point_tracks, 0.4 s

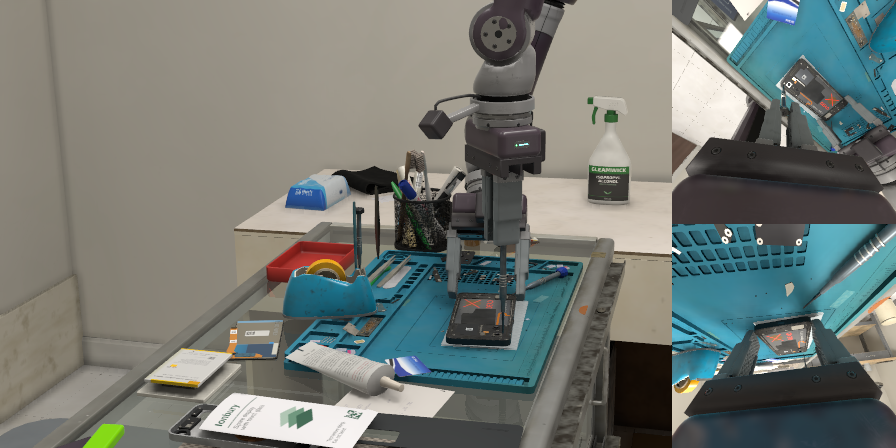R 192 82 1429, -9 93 -36, 98 2 -19, 74. L 186 8 1257, 4 96 26, -30 -24 92, 14. Base. Camera 486, -3 -96 -26
0: (489.4, 200.2, 1.472)
1: (448.4, 285.8, 1.438)
2: (522.9, 288.3, 1.420)
10: (501.1, 124.7, 1.226)
11: (494.2, 226.6, 1.273)
12: (507.3, 234.0, 1.242)
base: (0.000, 0.000, 0.000)

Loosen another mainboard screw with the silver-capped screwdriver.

0: (489.5, 200.2, 1.472)
1: (450.9, 285.7, 1.438)
2: (520.3, 288.1, 1.421)
10: (500.8, 125.4, 1.226)
11: (498.7, 228.4, 1.268)
12: (501.3, 233.2, 1.249)
